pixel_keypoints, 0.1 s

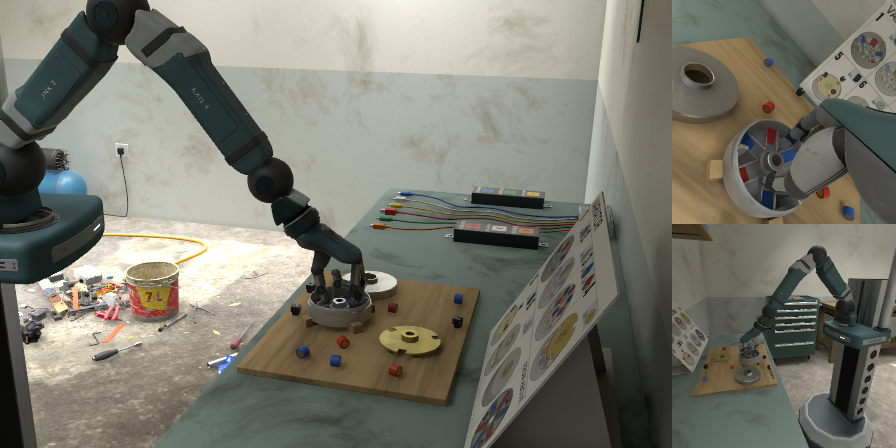R 5 127 1276, -1 95 31, 98 7 -18, 20, tips 15 25 124, 15 75 126, 7 44 70. Base. Camera 1382, 0 -95 -31

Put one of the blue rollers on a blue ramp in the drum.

R503510500492607499511609500t500500500i500494499m500500504 B500500500
